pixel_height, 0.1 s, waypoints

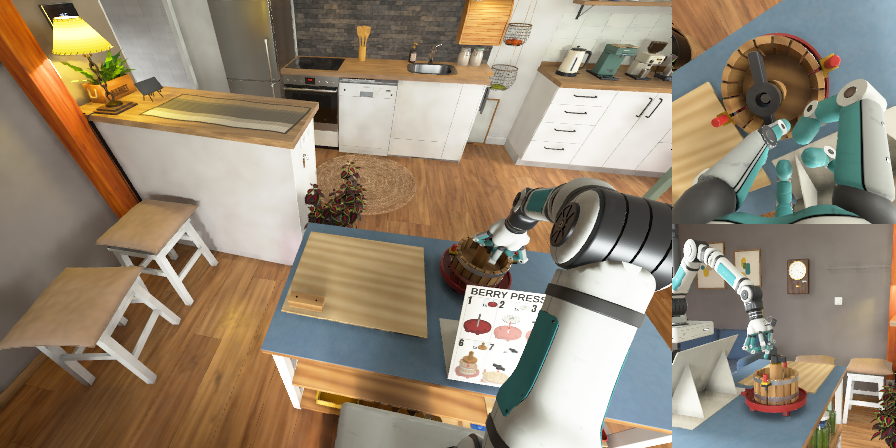R 523 670 584, 12 96 24, -2 24 -97, 20, tips 0 -1 147, 25 -9 108, 16 22 108, -15 21 109, -26 -9 108. Base. Camera 877, 0 69 73, 100 0 0

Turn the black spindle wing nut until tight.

R487247207498500501501t500502499i500500500m499499501r500500500l500500500 B500499500
